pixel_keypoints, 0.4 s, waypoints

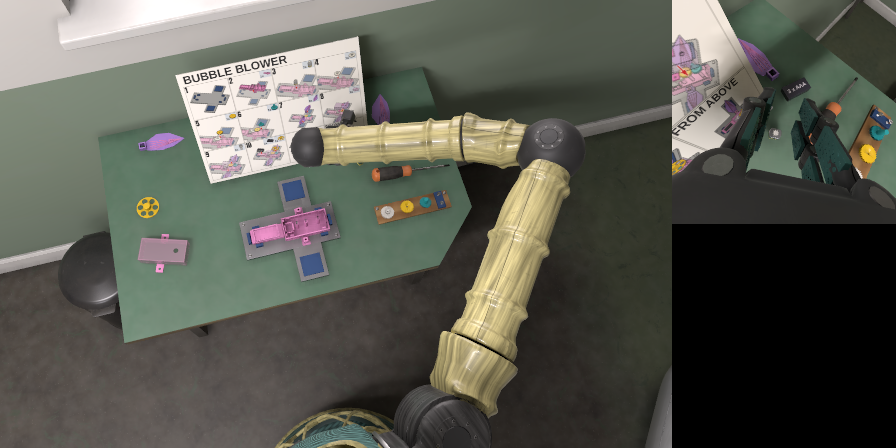R 66 -197 1460, 52 -15 84, 64 72 -27, 32. Base. Camera 2141, 0 -35 -94

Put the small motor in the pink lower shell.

R501396527518381525532402526 B500500500
